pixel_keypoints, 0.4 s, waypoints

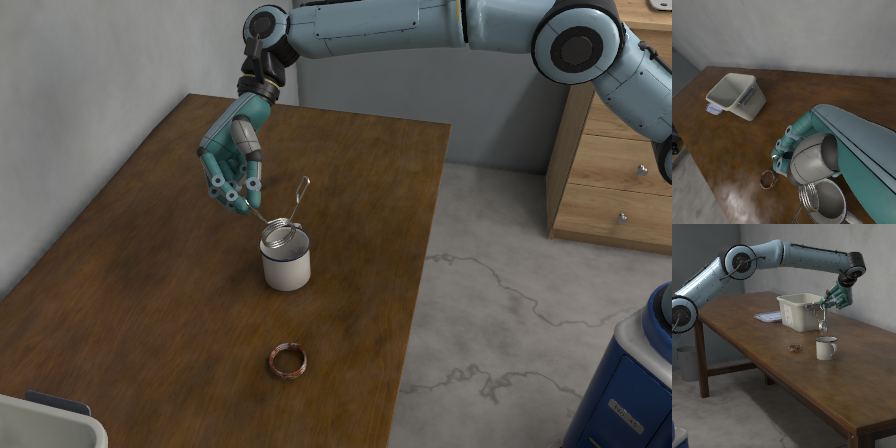R -131 -34 843, 35 92 -18, -92 38 12, 0, tips 18 49 147, 28 61 148, 7 64 149, -12 51 67, -26 50 60. Camera 741, -1 -75 -66

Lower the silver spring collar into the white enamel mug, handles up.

R390353528422449516407460517t502514494i498494498m500489494r500500500l500500500
